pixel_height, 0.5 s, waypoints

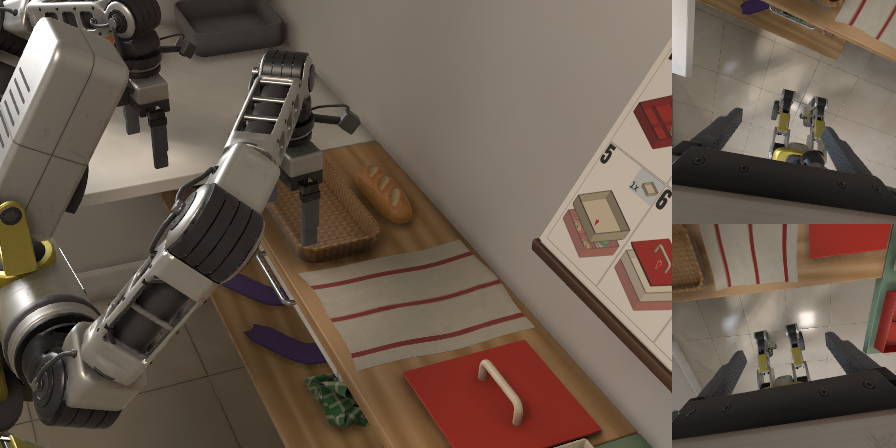R -55 777 1196, 0 100 0, 48 0 -87, 110. L -280 783 1403, 0 100 0, 49 0 -87, 110. Base. Camera 1045, 1 55 83, 100 -1 0

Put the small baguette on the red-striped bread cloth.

R288213268 L146142262 B606492418
